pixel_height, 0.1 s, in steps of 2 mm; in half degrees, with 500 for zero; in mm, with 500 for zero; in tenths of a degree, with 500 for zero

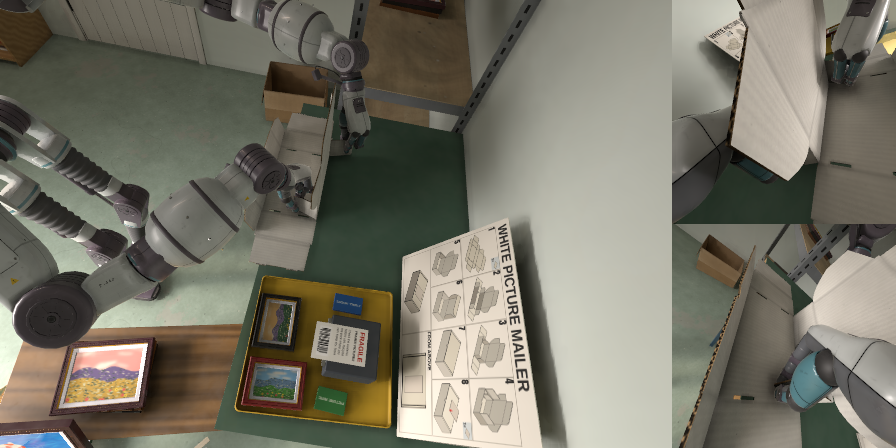R -2 820 537, 19 96 -18, 53 5 85, 0, tips 21 41 153, 26 59 152, 8 58 81. L 133 798 739, -6 100 -4, -47 1 88, 0, tips 21 -47 153, 25 -62 154, 9 -56 78. Base. Camera 1692, 11 86 50, 99 -12 0

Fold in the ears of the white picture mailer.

R298207426501500501500t502514496i501495498m500498499 L347147445500500500501t510464483i508536481m500500500 B500500500
